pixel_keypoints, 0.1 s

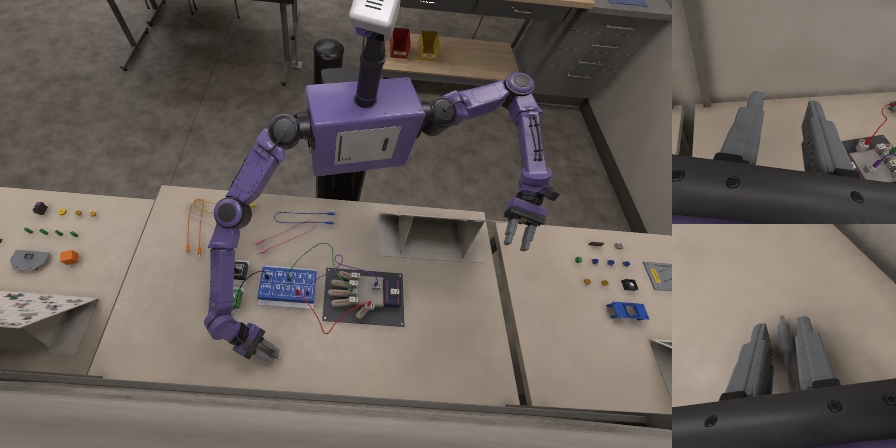R -212 430 1049, 67 62 42, -44 78 -45, 24. L 511 55 898, -39 89 -23, -92 -36 13, 36. Base. Camera 1960, 6 -47 -88

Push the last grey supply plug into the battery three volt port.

R407667504439683503432702503 L689472500 B500500500
